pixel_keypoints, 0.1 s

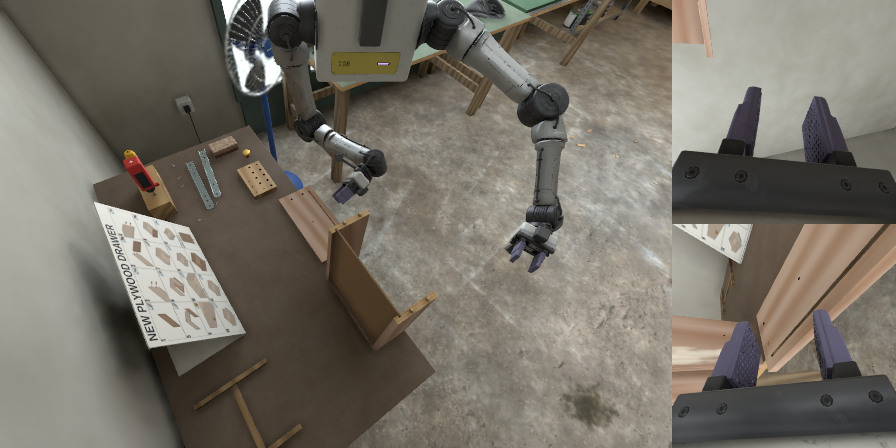R 12 -90 1054, -72 69 -7, -22 -13 97, 50. L 502 99 821, -58 67 -45, 81 51 -28, 40. Base. Camera 1700, 5 -53 -85

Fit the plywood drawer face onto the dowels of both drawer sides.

R520423557500452538496460536 L700508501 B500500500
